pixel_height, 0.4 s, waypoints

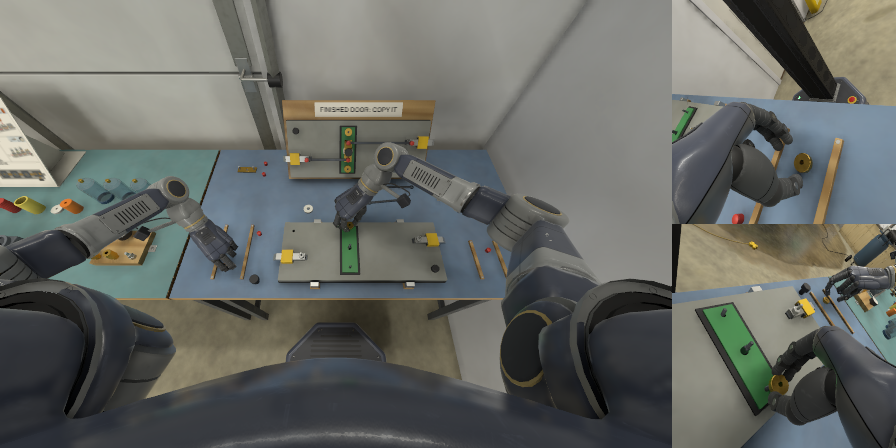R 43 610 347, -1 100 -1, -87 -2 -50, 18, tips 15 29 124, 24 61 126, 7 62 125, -10 43 56, -22 41 51. L -335 647 246, 0 100 0, -70 0 71, 37, tips 15 -21 124, 24 -73 125, 7 -73 125, -10 -40 66, -21 -39 60. Base. Head 0 60. Camera 692, 0 87 50, 100 0 0

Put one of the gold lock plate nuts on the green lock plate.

R349224080499499500485t502512497i499494498m499495498r500499500l500500500 L223259045500500500499t500500500i500500500m500500501r500500500l501500500 B500500500 E500499
